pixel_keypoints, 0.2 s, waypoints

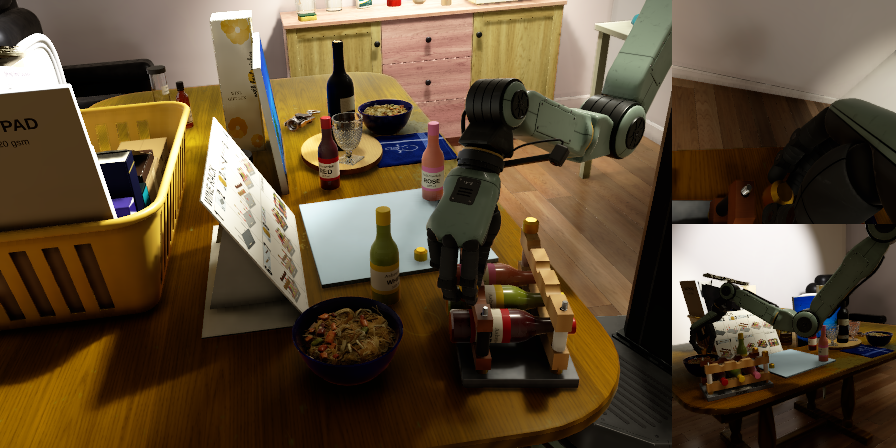R 191 89 874, 7 88 47, -56 42 -71, 18, tips 20 37 148, 31 74 150, 8 75 149, -14 52 67. Base. Camera 666, -6 -88 -47

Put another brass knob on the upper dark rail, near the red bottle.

R642484495642589489635601501t501511497i499494498m500494498r500499501 B500500500
